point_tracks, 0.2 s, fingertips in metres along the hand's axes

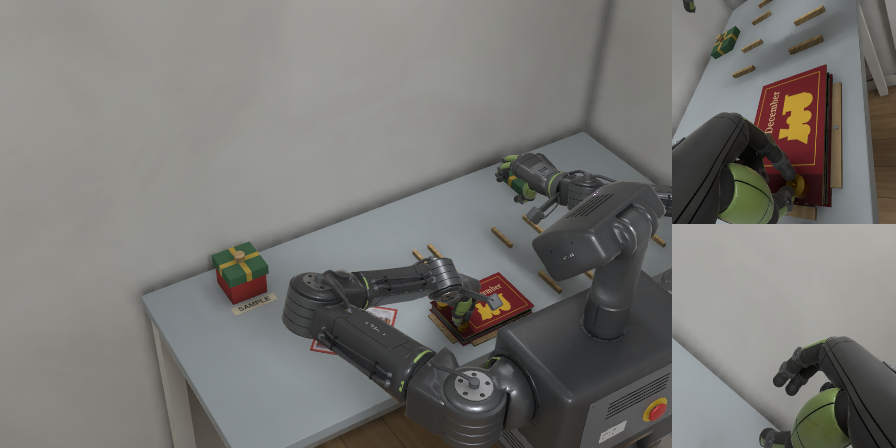R 370 -78 2046, -21 29 93, -52 -84 14, 40, tips 14 19 125, 24 75 125, 6 75 126, -10 40 66, -21 40 59. L 255 192 1952, 0 76 65, -49 57 -66, 0, tips 10 -39 122, 19 -56 123, 7 -45 69, -10 -41 62, -21 -41 56. Base. Camera 2250, 0 -77 -64
0: (533.1, 166.6, 1.934)
1: (518.0, 198.2, 2.042)
2: (502.4, 174.3, 2.050)
3 thumb: (0.014, 0.019, 0.125)
4 index: (0.024, 0.075, 0.125)
5 middle: (0.006, 0.075, 0.126)
6 ring: (-0.010, 0.040, 0.066)
7 little: (-0.021, 0.040, 0.059)
10: (466.7, 275.7, 1.873)
11: (459.6, 321.8, 1.945)
12: (463.6, 315.5, 1.958)
13 thumb: (0.010, -0.039, 0.122)
14 index: (0.019, -0.056, 0.123)
15 middle: (0.007, -0.045, 0.069)
16 ring: (-0.010, -0.041, 0.062)
17 little: (-0.021, -0.041, 0.056)
base: (0.000, 0.000, 0.000)

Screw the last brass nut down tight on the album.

0: (532.9, 166.6, 1.934)
1: (517.9, 198.1, 2.042)
2: (502.3, 174.3, 2.050)
3 thumb: (0.015, 0.019, 0.125)
4 index: (0.024, 0.074, 0.126)
5 middle: (0.007, 0.074, 0.125)
6 ring: (-0.010, 0.040, 0.065)
10: (466.6, 277.0, 1.875)
11: (459.6, 323.1, 1.947)
12: (463.6, 316.8, 1.960)
13 thumb: (0.011, -0.048, 0.120)
14 index: (0.022, -0.048, 0.120)
15 middle: (0.006, -0.045, 0.069)
16 ring: (-0.010, -0.041, 0.061)
